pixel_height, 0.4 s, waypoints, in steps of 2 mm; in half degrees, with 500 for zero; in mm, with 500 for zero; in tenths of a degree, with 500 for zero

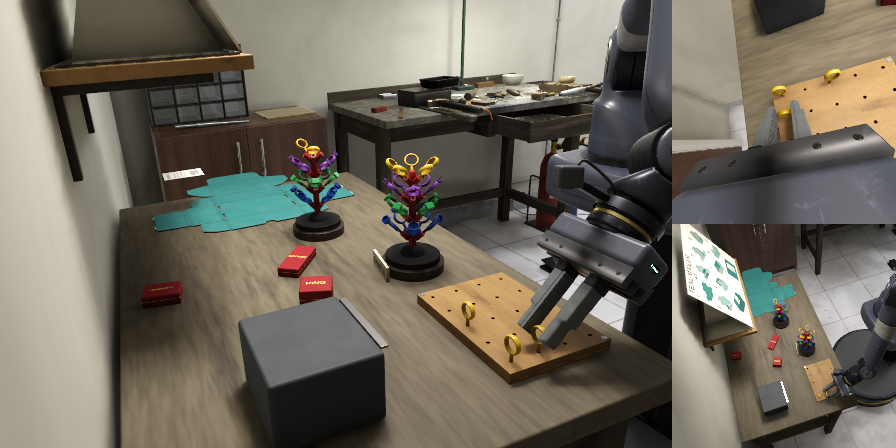R 199 308 460, -65 71 -26, -38 0 93, 21. Base. Camera 1151, -2 36 93, 100 6 0

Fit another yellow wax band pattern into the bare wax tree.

R539278448496505497499
